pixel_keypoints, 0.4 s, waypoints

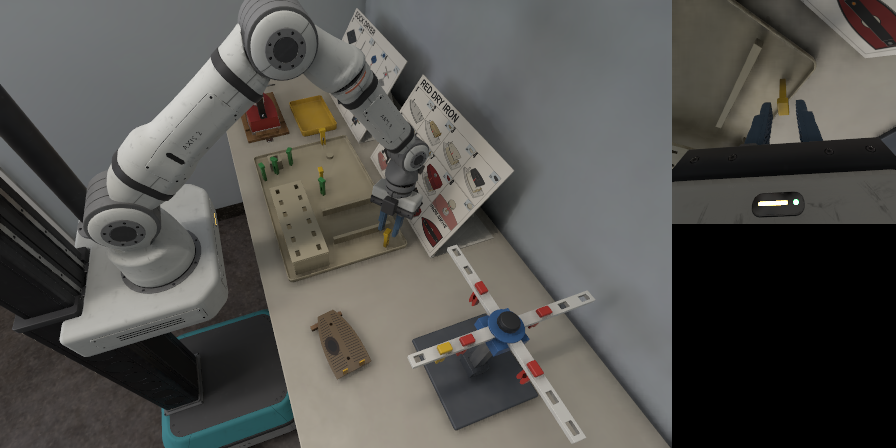R 134 11 920, -9 75 66, 84 42 -36, 28. Base. Camera 811, -4 -62 -78

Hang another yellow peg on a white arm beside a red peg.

R561450504547504498555509509 B500500500
